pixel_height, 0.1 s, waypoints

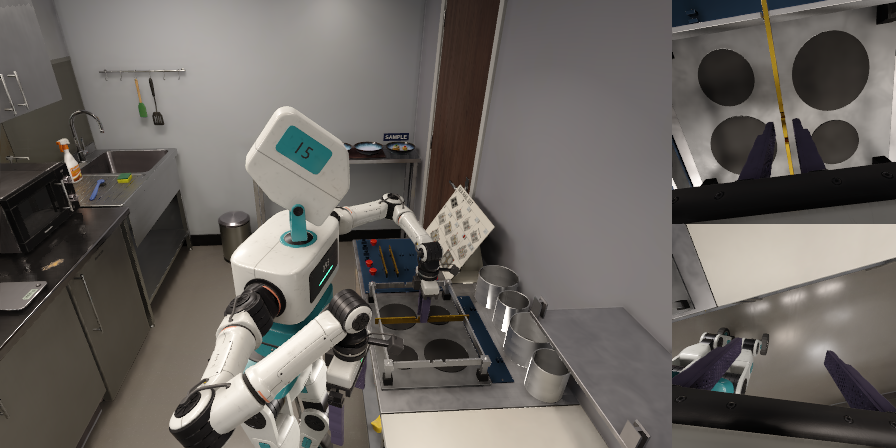R 22 736 565, 0 100 0, -35 0 -94, 128. L 293 953 1101, -1 100 0, 4 0 -100, 28. Base. Camera 1046, 0 47 88, 100 1 0

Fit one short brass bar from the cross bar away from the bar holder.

R348408311 L422307122501509500500 B500500500
